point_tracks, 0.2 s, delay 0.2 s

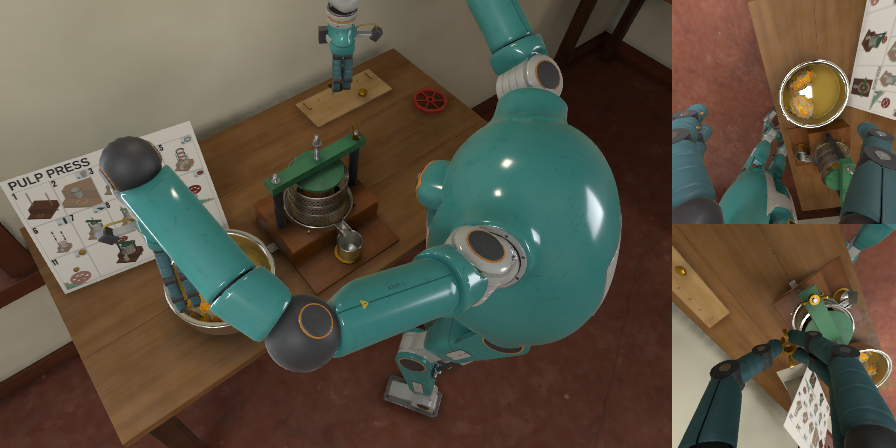R 8 -317 1096, -2 57 82, 11 82 -56, 6, tips 0 -10 145, 12 11 146, -12 16 147. L -261 57 815, -2 56 83, -38 -77 51, 126, tips 0 88 137, 12 -87 139, -12 -87 139. Base. Camera 1104, 2 -56 -83
0: (340.3, 31.6, 0.997)
1: (337.8, 75.6, 1.104)
2: (339.2, 83.5, 1.089)
3: (0.000, -0.010, 0.145)
4: (0.012, 0.011, 0.146)
5: (-0.012, 0.016, 0.147)
10: (155.6, 216.3, 0.716)
11: (167.0, 223.6, 0.852)
12: (185.9, 295.6, 0.778)
13: (0.000, 0.088, 0.137)
14: (0.012, -0.087, 0.139)
15: (-0.012, -0.087, 0.139)
base: (0.000, 0.000, 0.000)

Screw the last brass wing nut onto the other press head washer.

0: (340.3, 31.4, 0.997)
1: (338.0, 76.4, 1.102)
2: (339.1, 82.4, 1.091)
3: (0.000, 0.000, 0.141)
4: (0.012, 0.005, 0.144)
5: (-0.012, 0.002, 0.142)
10: (155.7, 216.3, 0.715)
11: (167.1, 223.6, 0.852)
12: (185.9, 295.6, 0.777)
13: (0.000, 0.087, 0.138)
14: (0.012, -0.086, 0.139)
15: (-0.012, -0.086, 0.138)
base: (0.004, 0.008, 0.001)
